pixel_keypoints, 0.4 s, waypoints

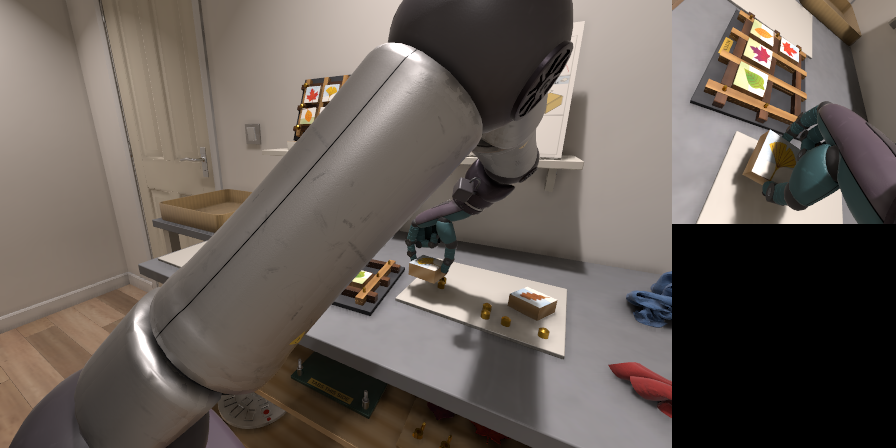R 186 75 602, 1 95 30, -71 -21 68, 33, tips 15 13 124, 15 78 126, 7 43 66, -10 40 59, -21 40 53. Base. Camera 1153, -1 -96 -30

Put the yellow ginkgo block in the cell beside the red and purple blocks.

R568460555570548556559539549t501519498i502481497m500501496r500501498l500501498 B500500500
